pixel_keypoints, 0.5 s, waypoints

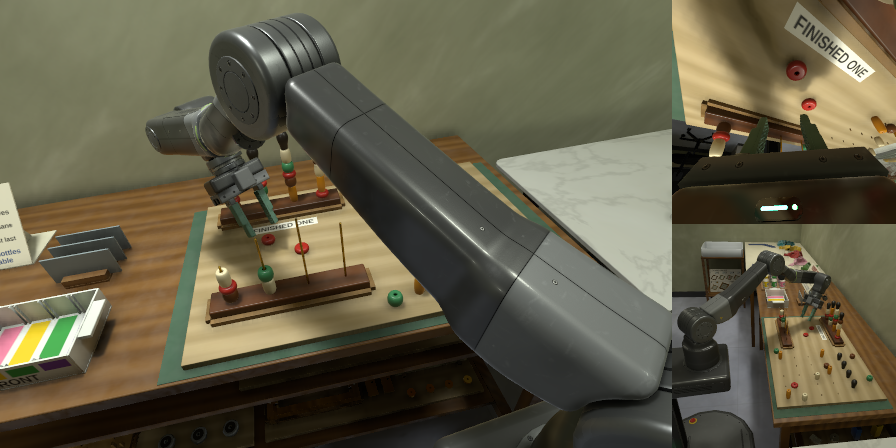R -150 1 732, 44 87 24, 69 -49 53, 46. Base. Camera 533, -9 -78 -61

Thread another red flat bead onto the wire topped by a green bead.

R397434566418517571438491577 B500500500
